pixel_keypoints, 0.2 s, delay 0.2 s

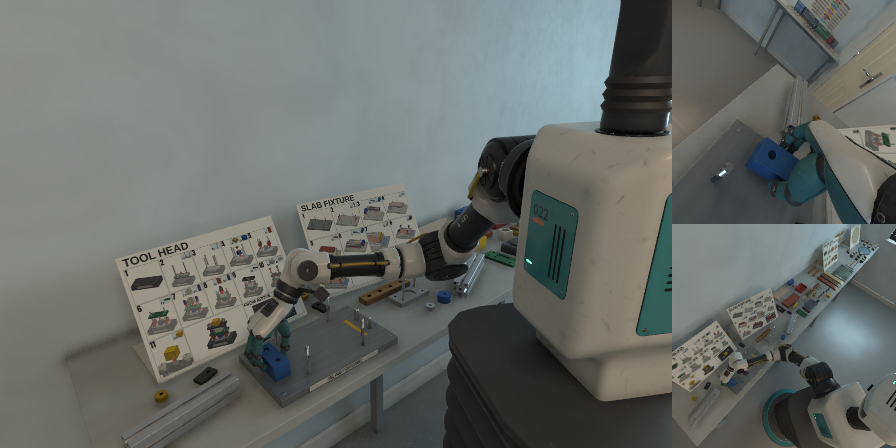R -145 304 973, 3 94 35, -78 24 -58, 40, tips 15 19 124, 24 73 125, 6 73 125, -10 43 56, -22 41 51. Base. Camera 664, -4 -94 -35

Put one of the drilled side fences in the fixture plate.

R431630500448689504421709496t500494500i500508500m500508500r500497505l501498505 B500500500
